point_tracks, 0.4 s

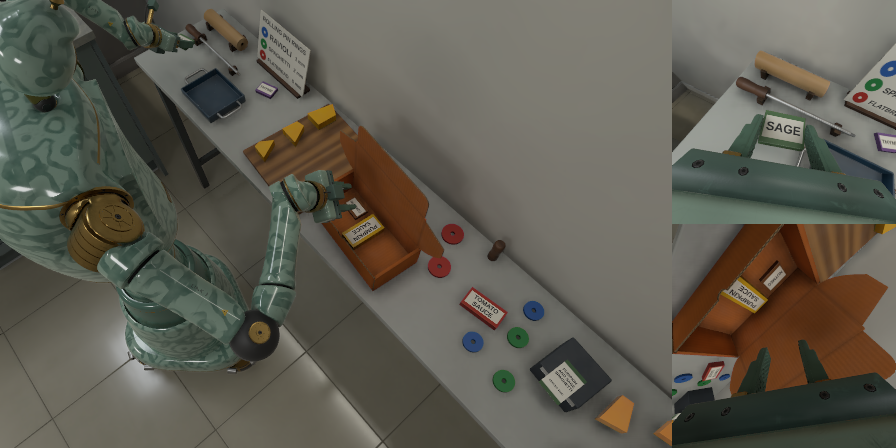R 28 -64 1188, 59 -4 81, -22 -97 11, 40. L -489 -582 1569, 40 -24 89, 84 49 -25, 57. Base. Camera 1227, -1 -47 -88
0: (315.6, 195.8, 1.091)
1: (349.5, 208.2, 1.185)
2: (344.1, 184.1, 1.191)
10: (153.2, 35.4, 1.463)
11: (189.9, 44.0, 1.560)
12: (171.5, 34.3, 1.579)
base: (0.000, 0.000, 0.000)

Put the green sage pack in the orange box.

0: (315.6, 195.6, 1.091)
1: (349.5, 208.1, 1.185)
2: (344.0, 184.0, 1.192)
10: (153.1, 35.4, 1.463)
11: (189.6, 43.9, 1.560)
12: (171.6, 34.4, 1.579)
base: (0.001, -0.010, -0.006)
